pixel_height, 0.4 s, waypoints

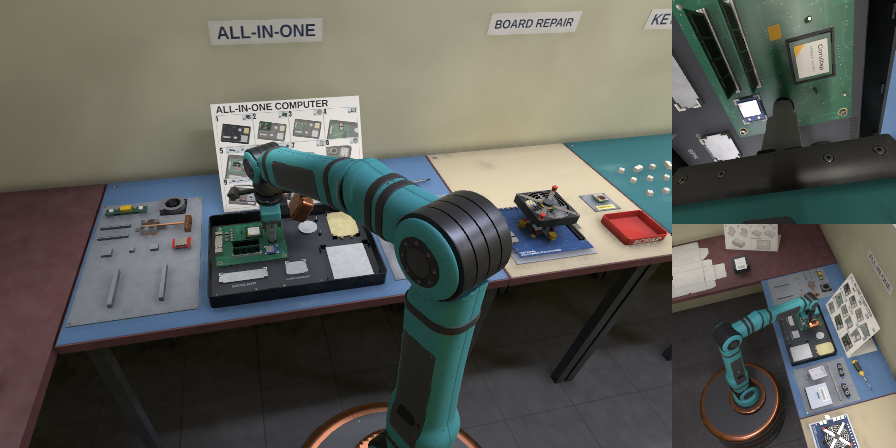R -144 760 832, 0 100 0, -21 0 98, 0. Camera 786, 2 65 76, 100 -3 0

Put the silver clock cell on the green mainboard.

R268226056500500500501
